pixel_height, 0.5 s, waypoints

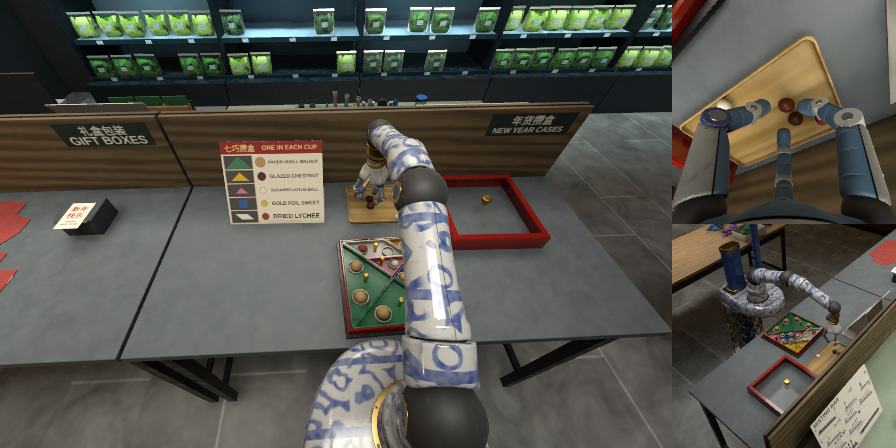R 120 665 698, 0 100 6, -51 -5 86, 37, tips 0 -26 146, 23 13 147, -23 13 146. Base. Camera 751, 0 76 65, 100 0 0

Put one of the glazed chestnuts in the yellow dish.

R370192085502510500500t500500500i500500500m501500499 B500500500
